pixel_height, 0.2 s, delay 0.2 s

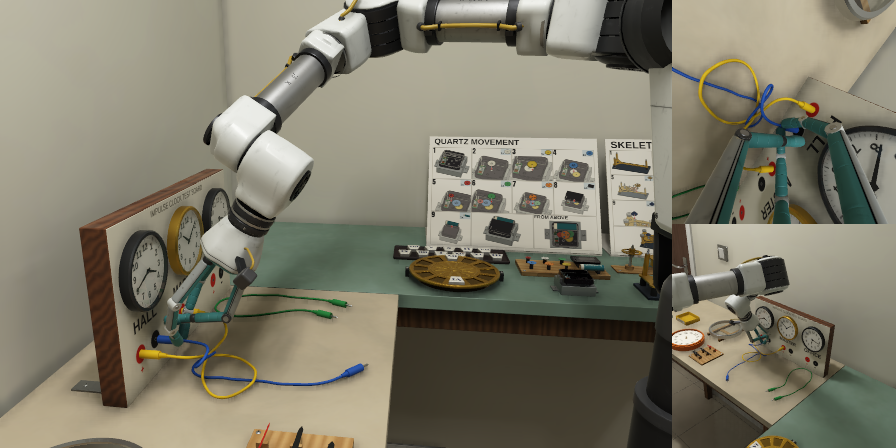R -227 372 717, -52 85 6, -84 -53 11, 15, tips 0 28 181, 7 -2 198, -6 -3 198. Camera 433, 0 27 96, 100 0 0

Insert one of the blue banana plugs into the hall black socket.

R181336061500500501517t500500500i474501491m526501491
